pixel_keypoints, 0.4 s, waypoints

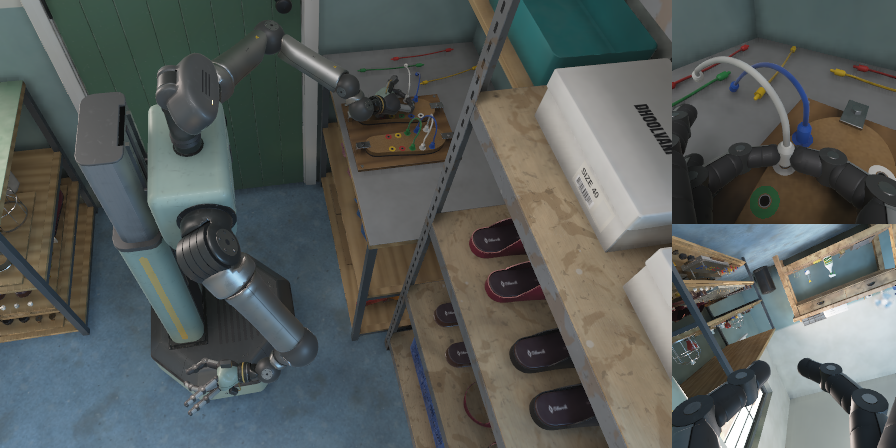R -436 459 1594, -100 9 -2, 8 64 -76, 22, tips 0 -21 145, 23 103 129, 0 19 147, -23 103 129. L 238 -424 1783, 69 -31 65, 64 68 -36, 6, tips 0 14 129, 23 -78 145, 0 -10 132, -23 -78 145. Base. Camera 2089, 4 -54 -84

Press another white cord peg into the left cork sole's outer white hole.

R394721500t500500500i500500500m500500500r500500500 L547320502571314503568310501t500481485i500501500m500528478r500501500 B500500500
